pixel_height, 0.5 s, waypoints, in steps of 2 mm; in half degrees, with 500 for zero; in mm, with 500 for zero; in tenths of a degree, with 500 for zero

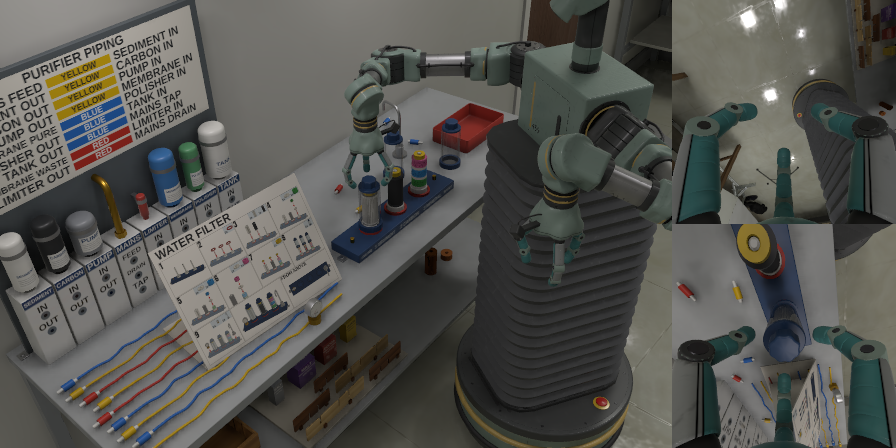R 20 1019 1534, 1 100 1, 4 1 -100, 74, tips 0 -45 147, 39 22 146, -39 23 147. L 349 896 1019, -1 100 0, -84 -1 55, 69, tips 0 43 147, 37 -21 147, -37 -21 147. Base. Camera 2017, -4 60 80, 100 6 0

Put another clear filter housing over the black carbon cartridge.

R362163524500433500499i500500500m500500500 L548263561500500500501t500500500i500500500m500500500 B500500500
